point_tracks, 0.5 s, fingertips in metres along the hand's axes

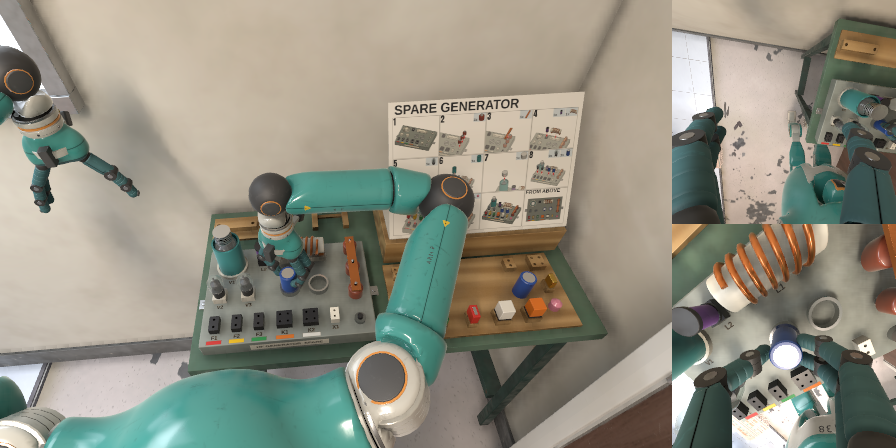R -103 105 848, 3 66 75, 91 30 -29, 27, tips 0 -22 145, 12 22 146, -12 22 147. L -447 -51 731, 1 66 75, 98 -14 11, 126, tips 0 75 145, 12 -74 147, -12 -74 147. Base. Camera 1621, -1 -66 -75
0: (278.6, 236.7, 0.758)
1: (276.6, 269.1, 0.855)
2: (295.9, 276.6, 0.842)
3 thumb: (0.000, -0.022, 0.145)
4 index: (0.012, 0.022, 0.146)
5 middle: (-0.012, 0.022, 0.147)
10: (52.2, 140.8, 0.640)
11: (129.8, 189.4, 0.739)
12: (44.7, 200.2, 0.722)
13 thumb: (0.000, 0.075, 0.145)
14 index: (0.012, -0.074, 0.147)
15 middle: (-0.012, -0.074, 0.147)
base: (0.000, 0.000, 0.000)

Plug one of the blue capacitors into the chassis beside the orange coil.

0: (278.5, 228.2, 0.739)
1: (273.2, 261.1, 0.839)
2: (299.5, 271.1, 0.821)
3 thumb: (0.000, -0.030, 0.145)
4 index: (0.012, 0.030, 0.147)
5 middle: (-0.012, 0.030, 0.147)
10: (52.1, 140.7, 0.640)
11: (129.7, 189.3, 0.739)
12: (44.6, 200.1, 0.722)
